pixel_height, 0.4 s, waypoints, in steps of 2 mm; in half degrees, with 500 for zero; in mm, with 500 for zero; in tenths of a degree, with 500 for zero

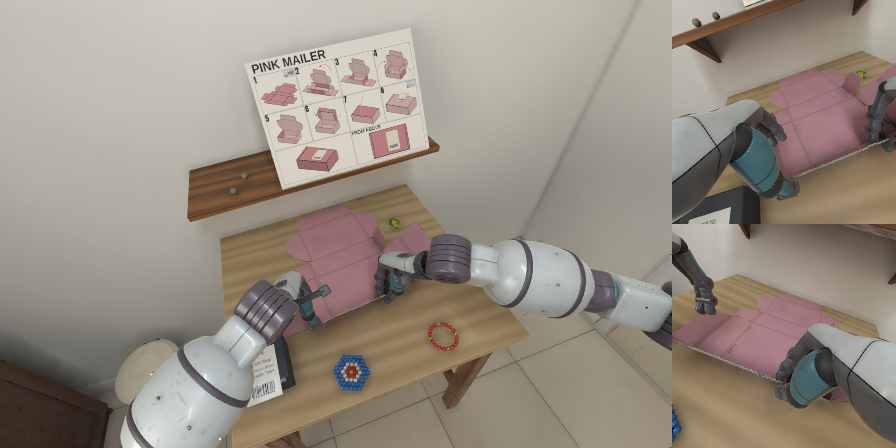R 56 720 433, -26 95 -18, -39 7 92, 6, tips 21 42 153, 30 67 155, 6 70 155. L -134 670 374, 26 97 3, 38 -7 -92, 70, tips 21 -13 153, 30 -103 155, 6 -103 154. Base. Camera 1551, -8 71 70, 99 11 0

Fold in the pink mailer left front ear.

R384292416500500500494t503528489i499483491m501491495 L310307441500500500501t500500500i500500500m500500500
